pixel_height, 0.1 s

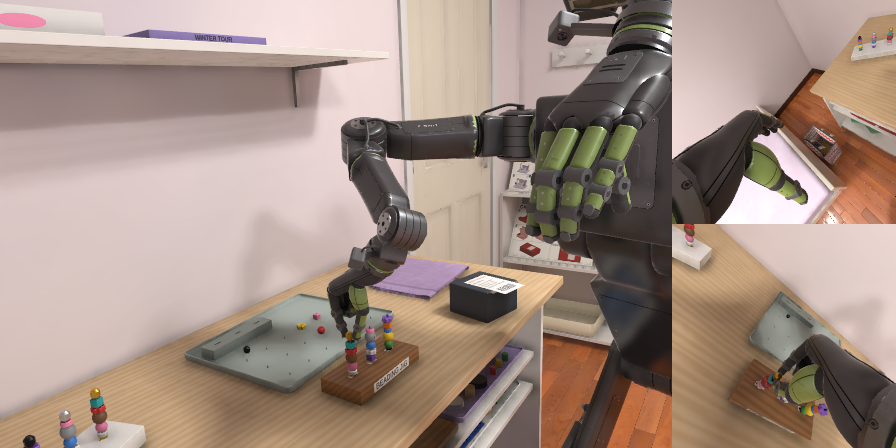R -2 396 872, -1 100 -1, -79 0 61, 3, tips 16 34 125, 16 58 126, 7 45 72, -10 41 64, -21 41 57. L 213 108 458, 0 100 0, 85 0 53, 96, tips 15 12 123, 21 -106 124, 4 -106 125, -13 -107 122, -28 -104 102. Base. Camera 511, -2 22 97, 100 7 0

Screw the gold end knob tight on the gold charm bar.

R349330115500500500507t500496500i499505500m500500500l500500500 B500500500
